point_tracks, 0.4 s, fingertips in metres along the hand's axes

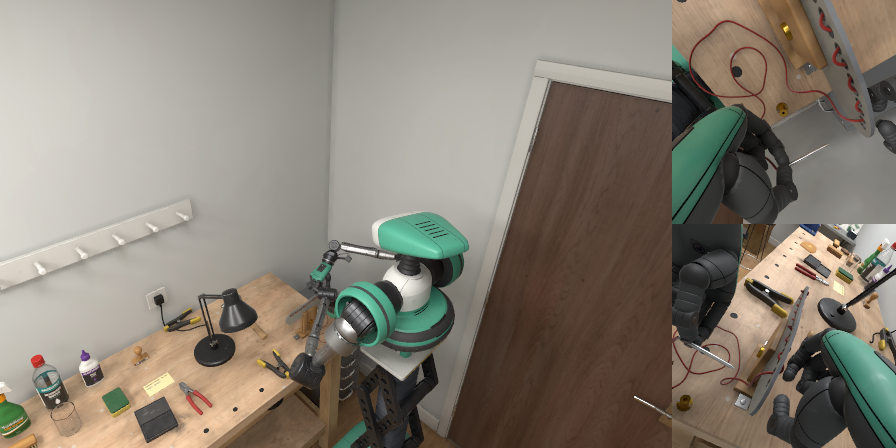R -61 314 1897, 3 93 36, -69 28 -66, 6, tips 17 32 107, 18 63 108, 7 43 74, -10 40 66, -21 39 59. L 22 350 1837, 50 -7 86, 30 -92 -25, 0, tips 18 -39 106, 19 -52 108, 7 -45 63, -11 -43 56, -22 -41 51. Base. Camera 1406, 3 -85 -52
0: (320.3, 268.7, 1.854)
1: (323.5, 291.3, 1.906)
2: (319.3, 293.6, 1.888)
3 thumb: (0.017, 0.032, 0.107)
4 index: (0.018, 0.063, 0.108)
5 middle: (0.007, 0.043, 0.074)
6 ring: (-0.010, 0.040, 0.066)
7 little: (-0.021, 0.039, 0.059)
10: (325.8, 309.8, 1.734)
11: (340.8, 300.9, 1.835)
12: (339.4, 304.9, 1.840)
13 thumb: (0.018, -0.039, 0.106)
14 index: (0.019, -0.052, 0.108)
15 middle: (0.007, -0.045, 0.063)
16 ring: (-0.011, -0.043, 0.056)
17 little: (-0.022, -0.041, 0.051)
base: (0.000, 0.000, 0.000)

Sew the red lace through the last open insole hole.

0: (320.3, 268.9, 1.855)
1: (323.5, 291.5, 1.907)
2: (319.2, 293.8, 1.889)
4 index: (0.018, 0.062, 0.108)
10: (322.8, 307.8, 1.744)
11: (337.5, 298.8, 1.845)
12: (336.1, 302.7, 1.851)
13 thumb: (0.019, -0.056, 0.095)
14 index: (0.023, -0.036, 0.096)
15 middle: (0.007, -0.045, 0.064)
17 little: (-0.021, -0.041, 0.052)
